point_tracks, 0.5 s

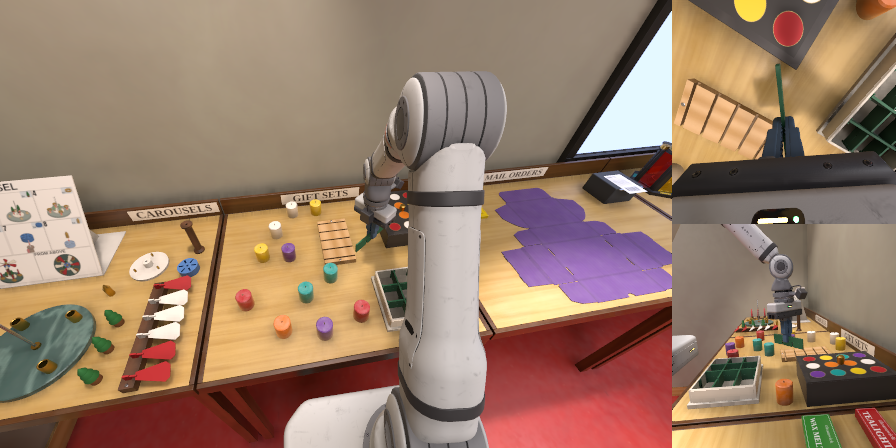R 108 28 838, 1 70 72, 72 49 -49, 3. Base. Camera 705, 0 -72 -69
0: (374.6, 202.2, 0.752)
1: (367.9, 230.3, 0.844)
2: (373.9, 234.2, 0.832)
base: (0.000, 0.000, 0.000)

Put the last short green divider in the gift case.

0: (425.4, 229.5, 0.684)
1: (411.4, 257.8, 0.773)
2: (418.8, 258.6, 0.772)
base: (0.000, 0.000, -0.001)
